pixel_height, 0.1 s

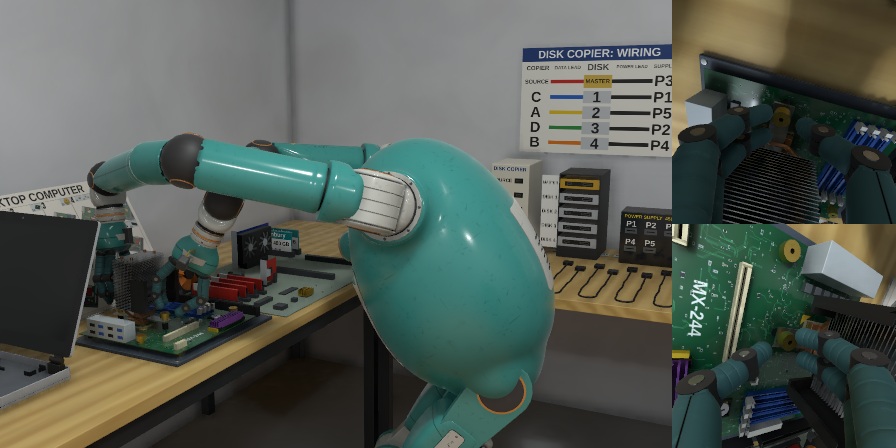R -323 434 1417, -48 88 8, -87 -48 12, 20, tips 0 -19 145, 12 18 147, -12 18 147. L -443 431 1482, 9 98 -16, 31 12 94, 20, tips 0 19 146, 12 -18 147, -12 -18 146. Base. Camera 500, 0 19 98, 100 1 0

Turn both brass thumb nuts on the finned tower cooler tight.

R170305064498511492499t500500500i500500500m500500500 L118295067513495495501t500501500i500500500m500500500 B500500500
